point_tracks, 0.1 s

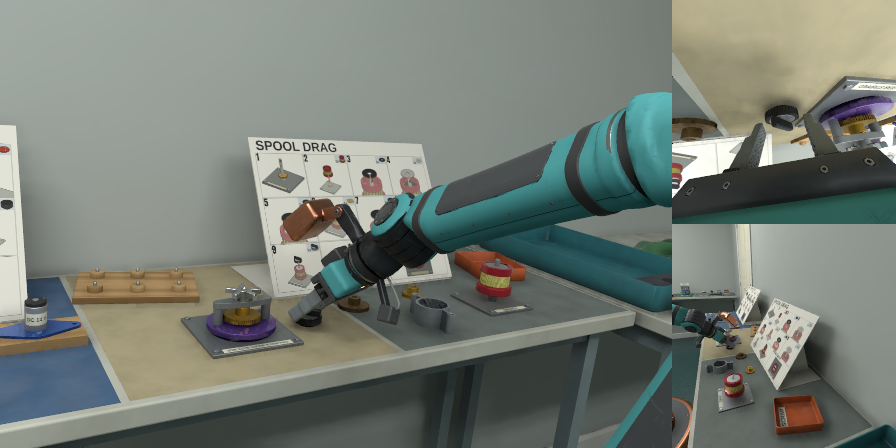R -42 133 978, -64 55 53, -56 14 -82, 53. Camera 376, 10 -97 -22
0: (358.6, 267.7, 0.915)
1: (321.6, 301.1, 1.009)
2: (294.1, 312.6, 0.948)

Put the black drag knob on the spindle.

0: (357.7, 273.9, 0.917)
1: (320.9, 306.7, 1.010)
2: (293.4, 318.5, 0.950)
